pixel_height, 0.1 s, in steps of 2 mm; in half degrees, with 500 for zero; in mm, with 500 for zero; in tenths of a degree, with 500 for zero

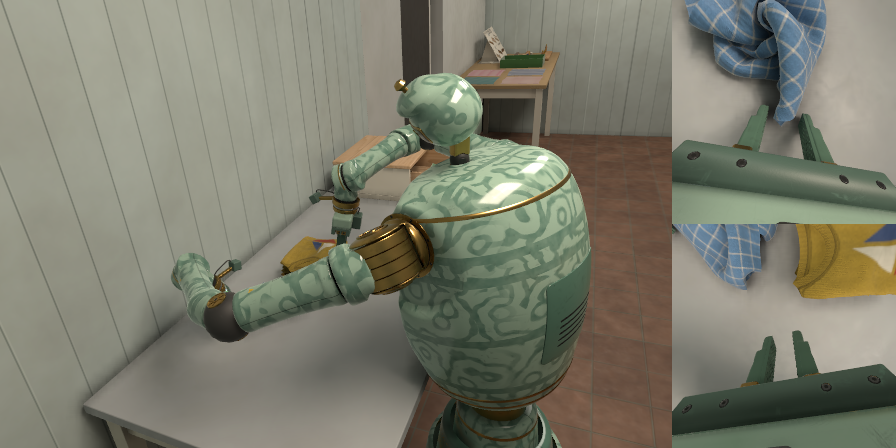R -48 640 1168, -18 98 2, 16 1 99, 23. L -304 761 1056, 45 87 22, 42 1 -91, 40. Base. Camera 1558, -4 43 90, 100 9 0

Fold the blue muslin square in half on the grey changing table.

R340249459 L245320399500500500490 B500500500
